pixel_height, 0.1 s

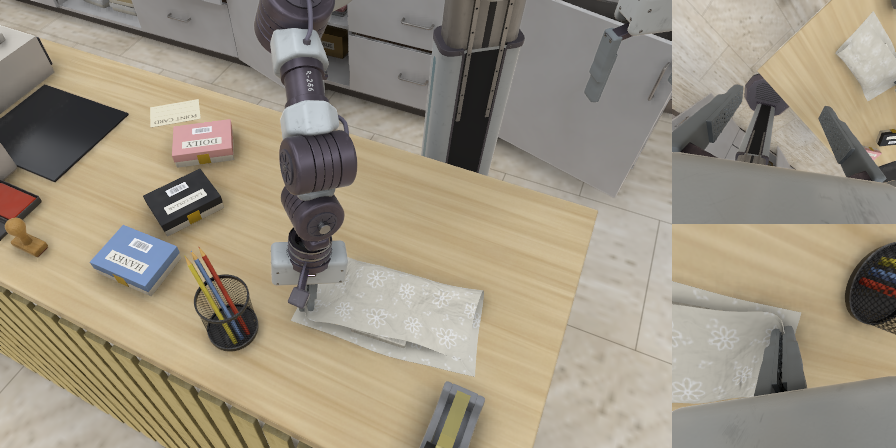R -83 790 454, -12 99 -13, -99 -13 -10, 2. L 366 453 578, 0 100 0, -99 0 -16, 104. Camera 795, -3 78 62, 100 4 0

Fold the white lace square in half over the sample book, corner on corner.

R302308010500500500540 L636083342
